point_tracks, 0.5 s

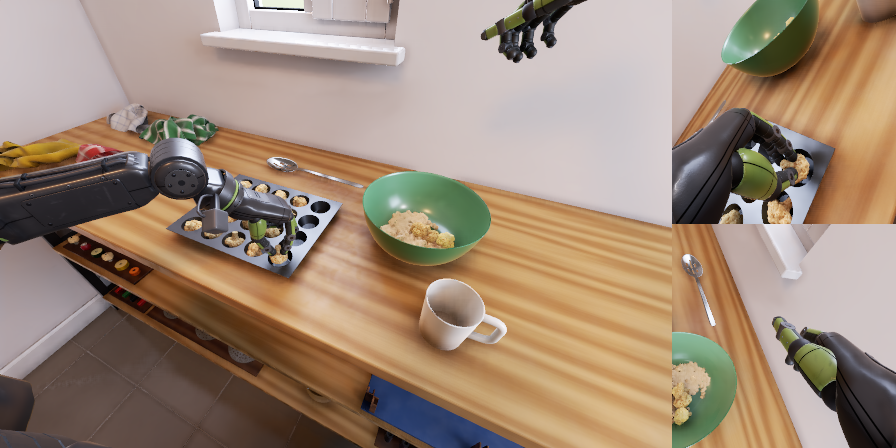R 288 -233 410, 1 75 67, -25 -64 72, 0, tips 64 96 80, 23 81 105, 5 84 111, -13 78 105, -32 69 91. L -113 46 527, 0 75 66, -87 33 -37, 5, tips 15 -37 124, 23 -56 125, 6 -59 125, -10 -43 56, -22 -42 51. Base. Head 15 42. Camera 437, 0 -74 -67
0: (573.1, -44.4, 0.330)
1: (532.3, 69.1, 0.403)
2: (522.2, 66.0, 0.418)
3: (0.064, 0.096, 0.080)
4: (0.023, 0.081, 0.105)
5: (0.005, 0.084, 0.111)
6: (-0.013, 0.078, 0.105)
7: (-0.032, 0.069, 0.091)
10: (266.1, 196.4, 0.447)
11: (269.9, 249.5, 0.522)
12: (282.5, 244.8, 0.532)
13: (0.015, -0.037, 0.124)
14: (0.023, -0.056, 0.125)
15: (0.006, -0.059, 0.125)
16: (-0.010, -0.043, 0.056)
17: (-0.022, -0.042, 0.051)
base: (0.000, 0.000, 0.000)
head: (0.261, 0.734)

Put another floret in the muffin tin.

0: (573.2, -44.3, 0.330)
1: (532.4, 69.1, 0.403)
2: (522.2, 66.0, 0.418)
3: (0.064, 0.095, 0.079)
6: (-0.013, 0.079, 0.105)
10: (266.5, 200.2, 0.453)
11: (267.9, 253.2, 0.526)
12: (285.0, 246.7, 0.539)
13: (0.015, -0.030, 0.124)
14: (0.024, -0.062, 0.125)
15: (0.006, -0.065, 0.125)
16: (-0.010, -0.043, 0.057)
17: (-0.021, -0.041, 0.051)
head: (0.259, 0.734)
